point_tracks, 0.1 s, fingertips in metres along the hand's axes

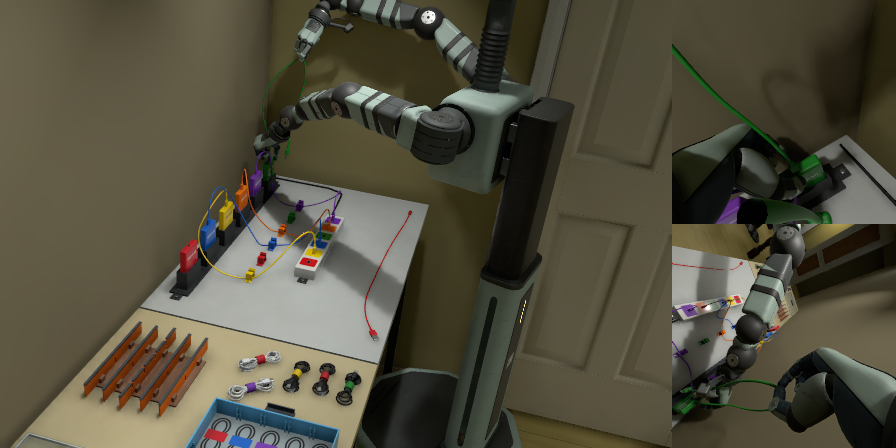R -99 -467 1990, -42 76 50, -25 43 -87, 0, tips 15 33 91, 16 44 92, 6 38 53, -9 36 47. L -208 -206 2137, 7 64 77, 99 7 -15, 16, tips 12 -19 104, 12 -59 105, 6 -37 62, -8 -34 55. Base. Camera 945, 10 -88 -46
0: (317.4, 22.2, 1.931)
1: (301.4, 59.3, 1.999)
2: (299.3, 60.8, 1.981)
3 thumb: (0.015, 0.033, 0.091)
4 index: (0.016, 0.044, 0.092)
5 middle: (0.006, 0.038, 0.053)
6 ring: (-0.009, 0.036, 0.047)
10: (261.5, 126.9, 2.045)
11: (273.1, 156.3, 2.134)
12: (261.6, 155.6, 2.140)
13 thumb: (0.012, -0.019, 0.104)
14 index: (0.012, -0.059, 0.105)
15 middle: (0.006, -0.037, 0.062)
16 ring: (-0.008, -0.034, 0.055)
base: (0.000, 0.000, 0.000)

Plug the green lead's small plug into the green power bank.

0: (317.3, 22.3, 1.930)
1: (301.4, 59.3, 1.999)
2: (299.3, 60.9, 1.982)
3 thumb: (0.016, 0.041, 0.087)
4 index: (0.017, 0.037, 0.087)
6 ring: (-0.008, 0.036, 0.047)
10: (261.4, 126.5, 2.044)
11: (273.0, 155.9, 2.133)
12: (261.6, 155.3, 2.139)
14 index: (0.012, -0.060, 0.105)
